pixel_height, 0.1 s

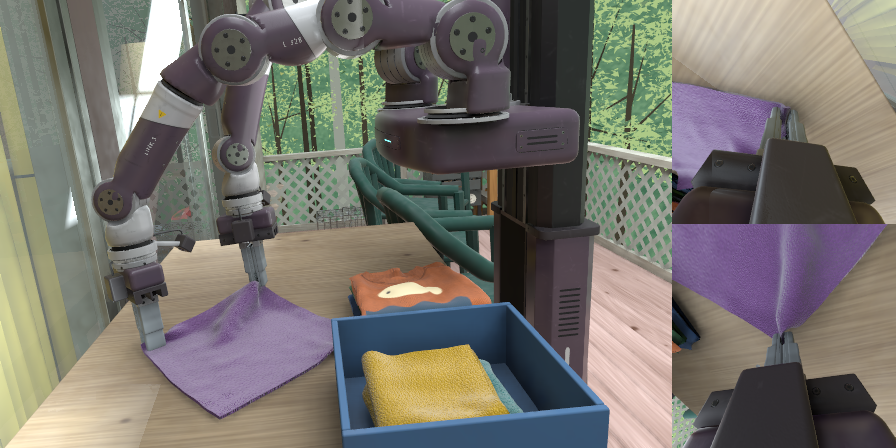R -164 322 870, 9 99 -7, -100 9 4, 4. L -314 358 734, 6 100 -6, -61 9 79, 13. Base. Camera 373, -2 26 97, 100 8 0

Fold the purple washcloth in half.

R257278051500500500496 L153340012500500500496 B500500500
